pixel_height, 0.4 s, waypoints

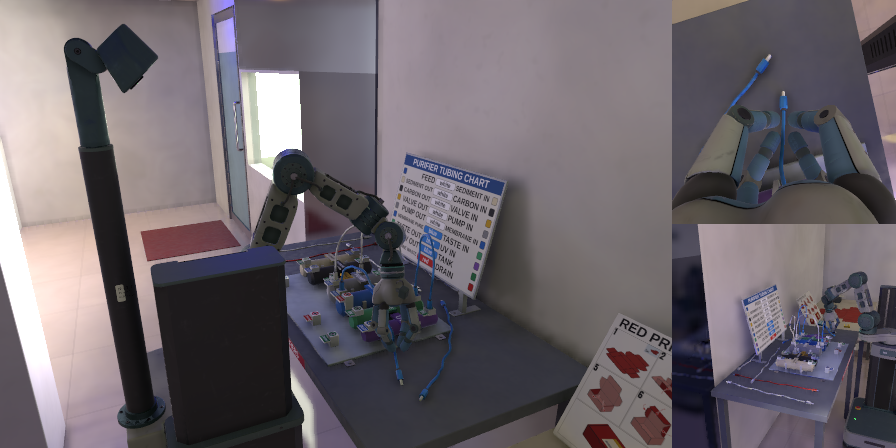R 134 652 1033, 3 94 -33, -80 23 56, 23, tips 0 -21 158, 20 0 157, 0 21 157, -20 0 157. Base. Camera 728, -1 32 95, 100 2 0

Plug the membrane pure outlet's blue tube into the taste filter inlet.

R398366030510500500499t500500500i500500500m500500500r500500500 B500500500
